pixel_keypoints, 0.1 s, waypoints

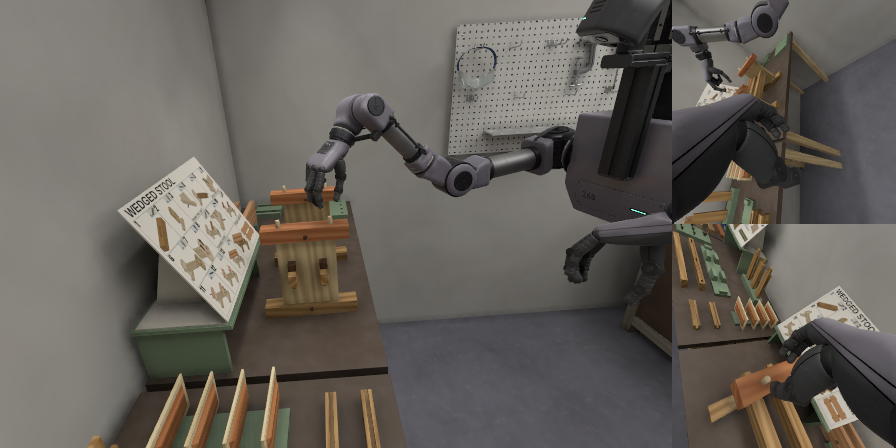R -16 -62 864, 2 93 37, -73 27 -63, 41, tips 15 26 124, 24 83 125, 5 80 125, -11 42 78, -27 39 69. L 431 98 567, -17 94 30, 52 35 -78, 57, tips 15 -11 124, 24 -82 126, 5 -82 126, -14 -83 121, -36 -83 109. Base. Camera 1416, -5 -91 -40

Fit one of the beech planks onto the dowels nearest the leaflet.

R481384538495454522472460528t500500500i500500500m500503500r500503507l500502506 L799484500796609497739571503t500500500i500500500m500500500r500500500l500501500 B500500500
